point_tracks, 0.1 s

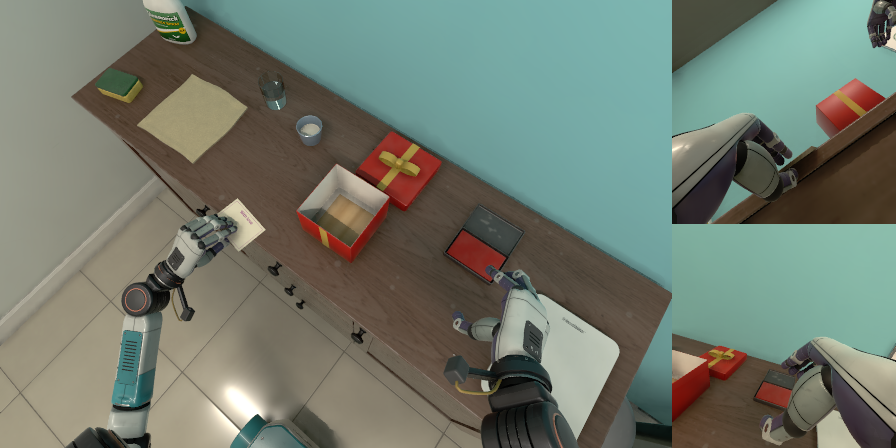R 212 107 562, -20 -13 97, 64 -77 3, 70, tips 15 5 122, 21 90 123, 4 90 123, -13 90 119, -28 91 104. L -230 19 816, 71 -44 55, -23 59 77, 14, tips 15 -33 122, 21 -63 123, 4 -62 123, -13 -62 119, -27 -64 108. Camera 1552, -5 -38 -92
0: (533.9, 326.0, 0.445)
1: (457.8, 317.6, 0.560)
2: (495.5, 271.1, 0.563)
3: (0.015, 0.005, 0.122)
4: (0.021, 0.090, 0.123)
5: (0.004, 0.090, 0.123)
6: (-0.013, 0.090, 0.119)
7: (-0.028, 0.091, 0.104)
10: (177.0, 259.3, 0.749)
11: (228.8, 236.4, 0.829)
12: (229.0, 227.4, 0.803)
13: (0.015, -0.033, 0.122)
14: (0.021, -0.063, 0.123)
15: (0.004, -0.062, 0.123)
16: (-0.013, -0.062, 0.119)
17: (-0.027, -0.064, 0.108)

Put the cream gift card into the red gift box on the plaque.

0: (532.3, 326.8, 0.444)
1: (456.4, 318.2, 0.560)
2: (494.2, 271.6, 0.562)
3: (0.015, 0.004, 0.122)
6: (-0.012, 0.091, 0.119)
10: (176.6, 259.5, 0.748)
11: (228.5, 235.7, 0.826)
12: (228.7, 228.5, 0.805)
13: (0.016, -0.037, 0.120)
14: (0.021, -0.061, 0.122)
15: (0.004, -0.060, 0.122)
